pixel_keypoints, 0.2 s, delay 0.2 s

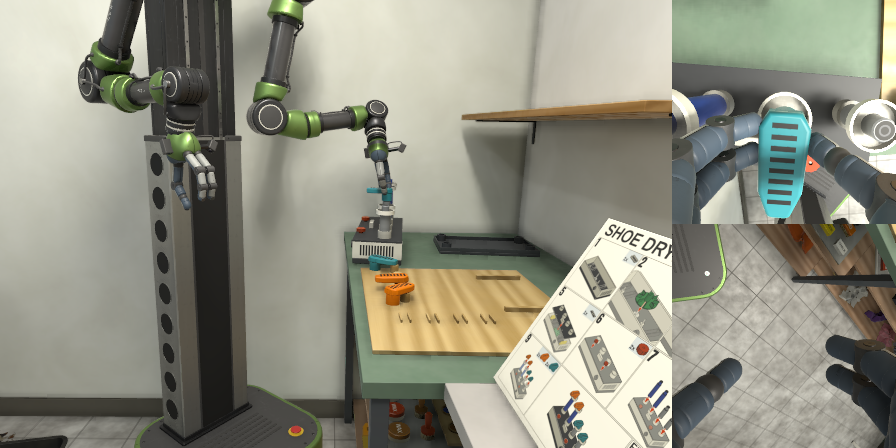R -302 -56 1013, 27 96 -4, 72 -23 -65, 60, tips 0 -39 145, 12 38 146, -12 38 146. L 150 -108 1444, 18 97 18, -16 21 -97, 29, tips 0 23 145, 12 -23 146, -12 -22 146. Base. Camera 396, 1 -98 -21

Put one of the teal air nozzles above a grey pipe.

R346381500350468502371451498t500500500i500500500m500500500 L540400503547459508547457498t500477491i500520493m500518494
